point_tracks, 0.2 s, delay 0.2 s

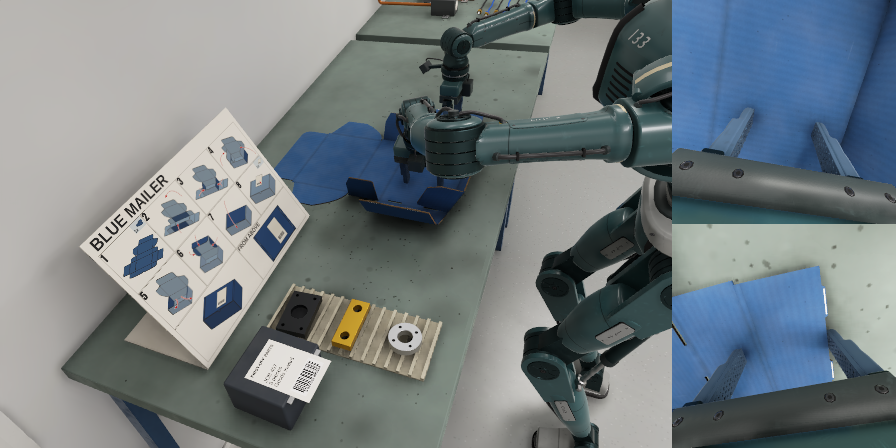R 313 -281 1389, 10 76 64, 41 -61 67, 97. L 204 -103 1212, 19 58 79, 91 20 -36, 70. Base. Camera 773, -11 -74 -67
0: (453.7, 76.1, 1.313)
1: (445.9, 129.1, 1.350)
2: (457.3, 108.2, 1.428)
10: (419.1, 142.9, 1.117)
11: (441.3, 182.2, 1.196)
12: (403.9, 175.9, 1.229)
base: (0.000, 0.000, 0.000)

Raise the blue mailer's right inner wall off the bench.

0: (452.0, 66.2, 1.279)
1: (445.2, 118.9, 1.321)
2: (454.6, 102.2, 1.387)
10: (419.2, 148.9, 1.127)
11: (441.2, 187.4, 1.206)
12: (404.1, 180.9, 1.238)
